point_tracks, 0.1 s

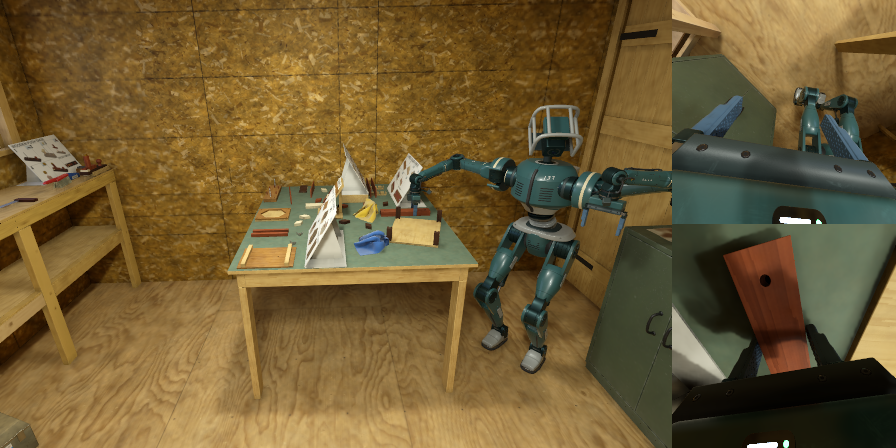R 479 -75 2299, 2 92 39, 1 39 -92, 60. L 1043 15 1473, 2 92 38, -62 -29 73, 110. Base. Camera 839, -2 -92 -38
0: (414.0, 192.3, 2.251)
1: (411.5, 208.5, 2.336)
2: (414.2, 213.3, 2.262)
10: (607.2, 197.9, 1.428)
11: (581.3, 222.1, 1.521)
12: (618.7, 231.8, 1.426)
base: (0.000, 0.000, 0.000)

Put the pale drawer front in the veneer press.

0: (414.0, 192.3, 2.252)
1: (412.1, 209.5, 2.320)
2: (413.6, 212.2, 2.278)
